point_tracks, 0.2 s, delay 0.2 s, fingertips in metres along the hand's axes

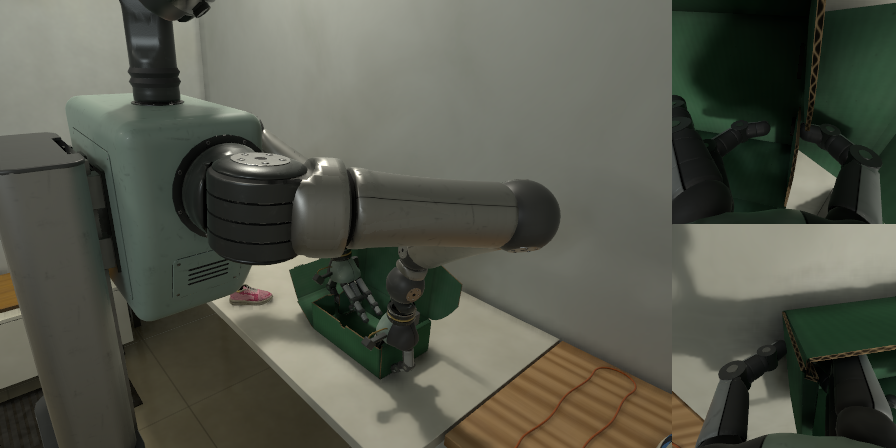R 130 321 1019, -4 86 51, -63 -41 66, 4, tips 0 -4 141, 23 17 145, 0 17 145, -23 18 145. L 29 225 1219, 11 95 29, -63 -16 76, 29, tips 0 25 129, 23 -102 129, 0 -22 130, -23 -103 129. Base. Camera 702, 2 -93 -38
0: (398.2, 325.3, 0.959)
1: (396.3, 368.3, 1.012)
2: (388.8, 361.8, 1.027)
3 thumb: (0.000, -0.004, 0.141)
4 index: (0.023, 0.017, 0.145)
5 middle: (0.000, 0.017, 0.145)
6 ring: (-0.023, 0.018, 0.145)
10: (340.9, 265.5, 1.184)
11: (339.8, 303.6, 1.238)
12: (351.5, 309.2, 1.200)
13 thumb: (0.000, 0.025, 0.129)
14 index: (0.023, -0.102, 0.129)
15 middle: (0.000, -0.022, 0.130)
16 ring: (-0.023, -0.103, 0.129)
base: (0.000, 0.000, 0.000)

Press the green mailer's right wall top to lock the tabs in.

0: (398.3, 325.9, 0.959)
1: (395.6, 368.2, 1.014)
2: (389.3, 362.7, 1.027)
3 thumb: (0.000, 0.007, 0.137)
4 index: (0.023, 0.005, 0.141)
5 middle: (0.000, 0.005, 0.141)
6 ring: (-0.023, 0.002, 0.140)
10: (340.9, 260.7, 1.178)
11: (339.8, 299.3, 1.232)
12: (351.5, 304.7, 1.195)
13 thumb: (0.000, 0.024, 0.129)
14 index: (0.023, -0.103, 0.129)
16 ring: (-0.023, -0.102, 0.129)
